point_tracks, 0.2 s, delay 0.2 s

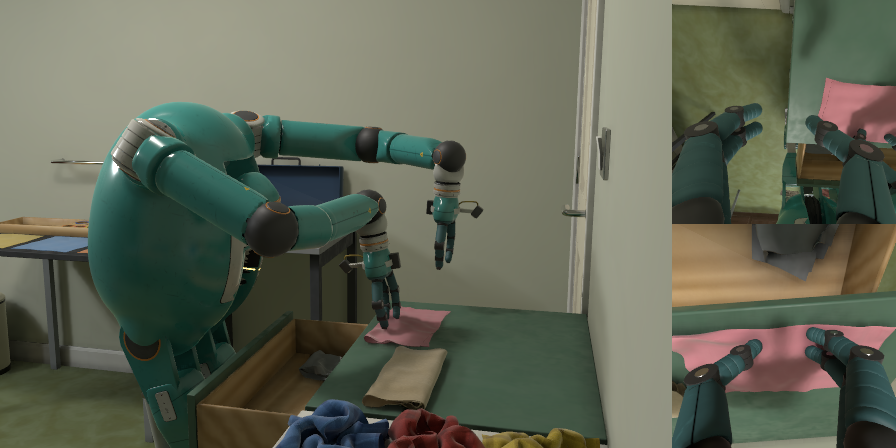R 107 193 1552, 18 97 15, 28 -20 94, 48, tips 0 -33 145, 12 32 147, -12 32 147. L 241 80 1698, -4 98 22, -28 20 -94, 48, tips 0 33 145, 12 -32 147, -12 -32 146. Base. Camera 1299, -1 -98 -17
0: (376.6, 260.1, 1.534)
1: (382.8, 320.9, 1.521)
2: (389.8, 310.5, 1.584)
3: (0.000, -0.033, 0.145)
4: (0.012, 0.032, 0.147)
5: (-0.012, 0.032, 0.147)
10: (444.6, 206.3, 1.672)
11: (438.4, 261.5, 1.666)
12: (442.7, 254.3, 1.730)
13: (0.000, 0.033, 0.145)
14: (0.012, -0.032, 0.147)
15: (-0.012, -0.032, 0.146)
base: (0.000, 0.000, 0.000)

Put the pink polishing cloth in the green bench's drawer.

0: (376.2, 261.1, 1.534)
1: (382.3, 321.9, 1.521)
2: (389.4, 311.3, 1.586)
3: (0.000, -0.034, 0.146)
10: (442.6, 210.3, 1.642)
11: (436.3, 266.6, 1.636)
12: (440.8, 259.1, 1.700)
14: (0.012, -0.032, 0.146)
